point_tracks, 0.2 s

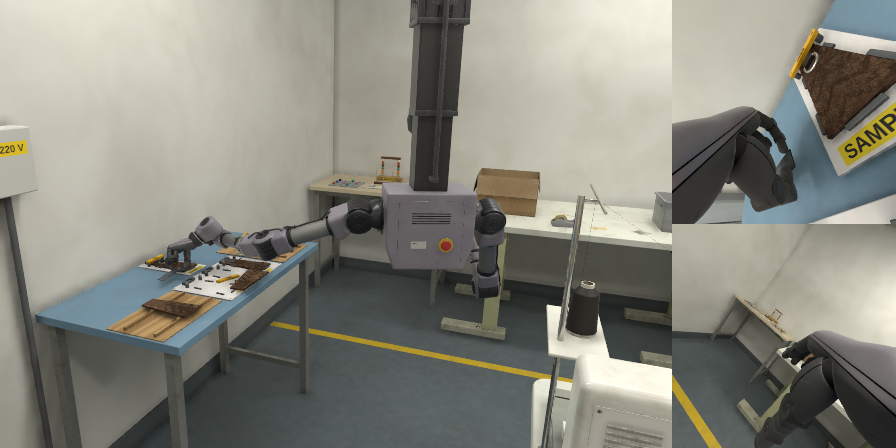R 585 9 2299, -2 71 70, -1 -70 71, 96, tips 15 -12 123, 26 105 124, 5 106 125, -16 106 122, -40 102 103. L -636 183 2007, -22 95 -21, 97 18 -16, 10, tips 15 -28 109, 22 -62 110, 5 -45 62, -12 -43 56, -28 -41 50. Base. Camera 773, 1 -96 -28
0: (471.1, 205.3, 2.216)
1: (468.1, 234.3, 2.258)
2: (463.1, 216.1, 2.341)
3: (0.015, -0.012, 0.123)
4: (0.026, 0.105, 0.124)
5: (0.005, 0.106, 0.125)
6: (-0.016, 0.106, 0.122)
7: (-0.040, 0.102, 0.103)
10: (181.1, 240.3, 2.032)
11: (176.0, 270.5, 2.004)
12: (169.0, 269.0, 2.009)
13: (0.015, -0.028, 0.109)
14: (0.022, -0.062, 0.110)
15: (0.005, -0.045, 0.062)
16: (-0.012, -0.043, 0.056)
17: (-0.028, -0.041, 0.050)
base: (0.000, 0.000, 0.000)

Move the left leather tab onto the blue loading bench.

0: (471.2, 205.2, 2.216)
1: (468.2, 234.2, 2.258)
2: (463.2, 216.0, 2.341)
10: (182.5, 245.5, 2.043)
11: (175.7, 275.2, 2.012)
12: (171.0, 274.1, 2.015)
13: (0.017, -0.036, 0.106)
14: (0.021, -0.054, 0.106)
